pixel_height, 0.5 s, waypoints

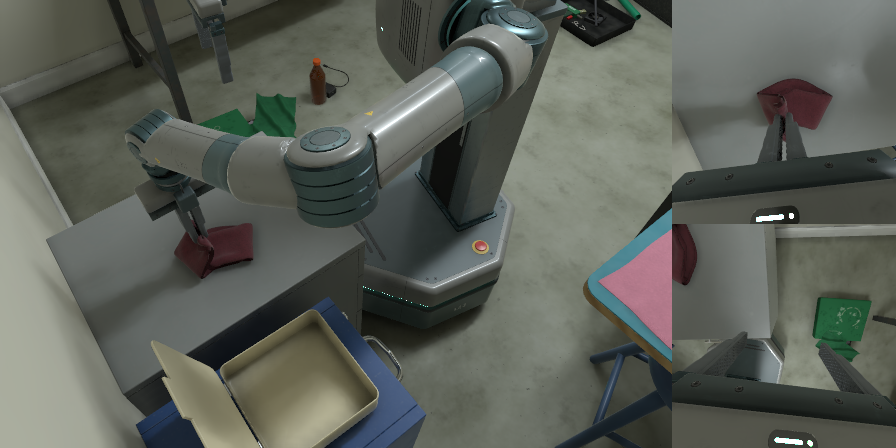R -276 704 971, 0 100 0, -45 0 89, 128. L -282 821 585, 2 100 2, 81 -2 59, 7. Base. Camera 893, -1 81 59, 100 2 0

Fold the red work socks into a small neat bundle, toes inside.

R215058189 L233232025498514502499
